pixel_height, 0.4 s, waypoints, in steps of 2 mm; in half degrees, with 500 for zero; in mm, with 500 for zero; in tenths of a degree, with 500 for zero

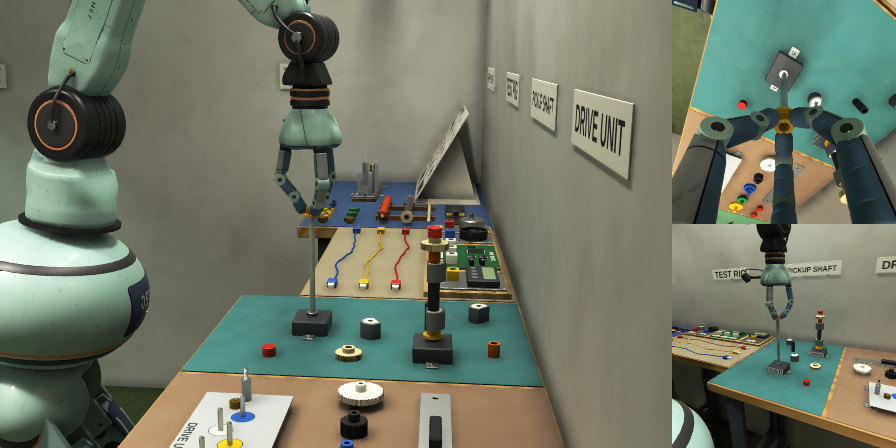R -39 226 1231, 0 100 0, 99 0 -13, 13, tips 0 -14 146, 12 7 147, -14 8 147. Base. Camera 1230, 0 20 98, 100 0 0

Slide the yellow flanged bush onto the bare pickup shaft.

R310215493500500500487t500508496i489492493m513495493
